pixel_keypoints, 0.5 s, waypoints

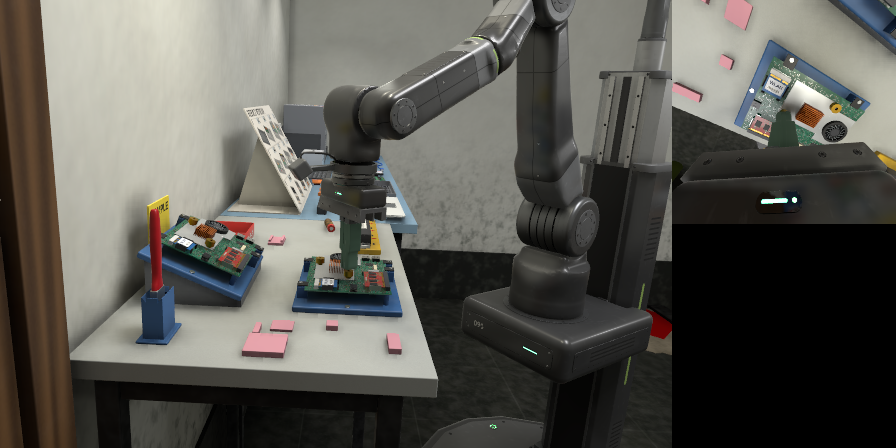R 20 56 818, -4 97 23, -54 -22 81, 0. Camera 309, 4 -97 -24

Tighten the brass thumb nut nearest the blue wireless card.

R516439499518554512506553487
